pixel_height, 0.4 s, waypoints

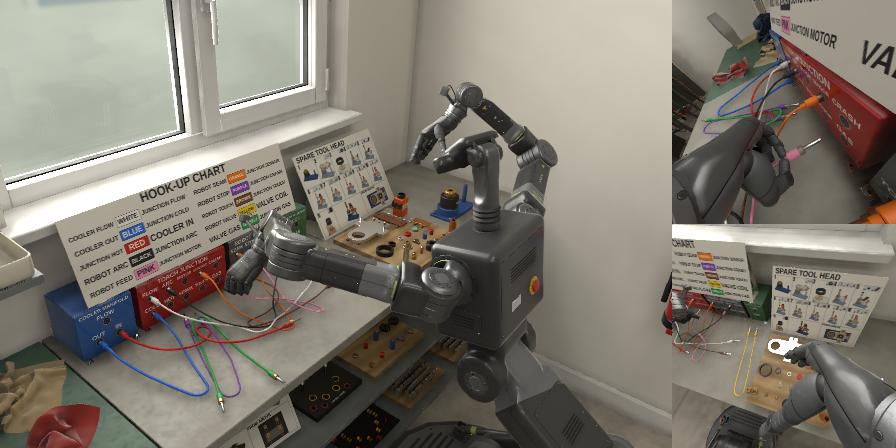R 299 643 1652, -14 79 -60, -71 34 62, 96, tips 15 -12 123, 21 106 124, 4 106 125, -13 107 122, -28 104 102. L -258 933 1336, -18 97 14, 61 0 79, 0, tips 18 -38 106, 19 -53 108, 6 -44 69, -10 -40 61, -21 -40 55. Base. Camera 974, 1 47 88, 100 -2 0

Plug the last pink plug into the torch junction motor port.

R428157331t500500500 L238287058500500500500t504475482i506524480m500500496r500499496l500499497 B500500500
